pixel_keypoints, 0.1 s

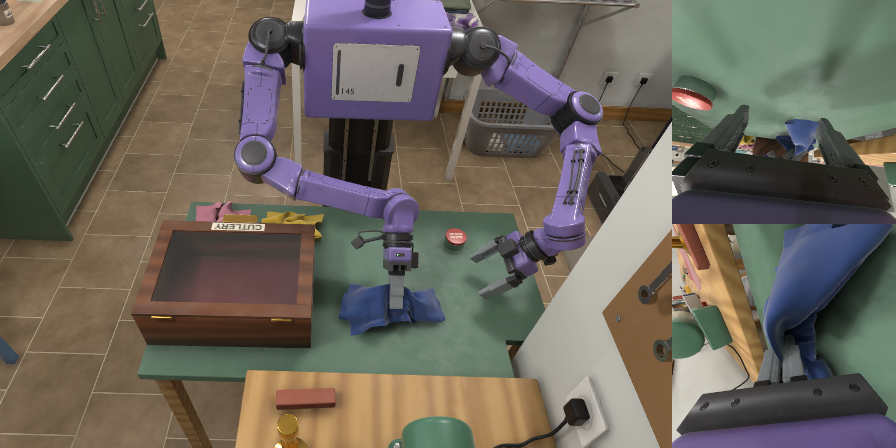R 132 175 1042, -3 100 -3, -3 3 100, 7. L 341 119 1106, -67 50 54, 0 73 -68, 94. Base. Camera 931, 4 -68 -73

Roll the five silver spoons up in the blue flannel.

R557544519558625507557625500 L688538500 B500500500
